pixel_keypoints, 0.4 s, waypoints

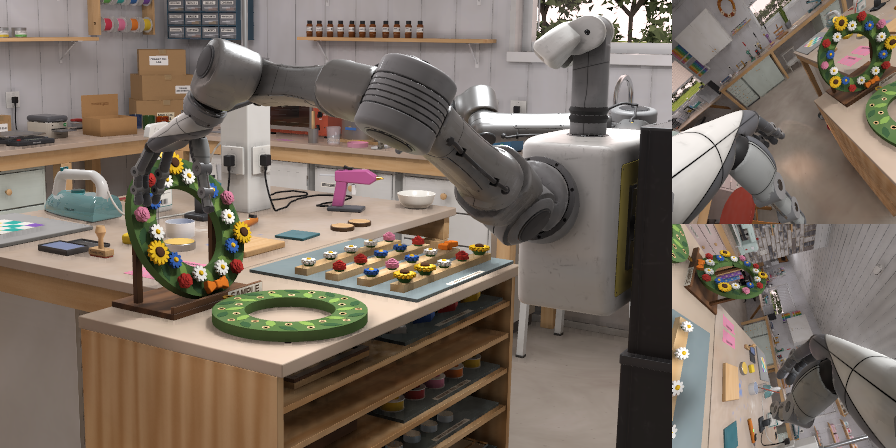R 131 -186 2469, -52 55 65, -85 -35 -39, 33, tips 15 26 134, 25 75 136, 6 75 135, -11 43 71. L -241 -37 1617, -1 98 19, 84 11 -53, 104, tips 9 10 133, 25 -112 135, 6 -113 135, -11 -113 131. Base. Camera 1421, 1 -98 -19

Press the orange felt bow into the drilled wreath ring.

R602371537603445515586438529t500499500i500500499m500500500r500499500 L343349500 B500501500
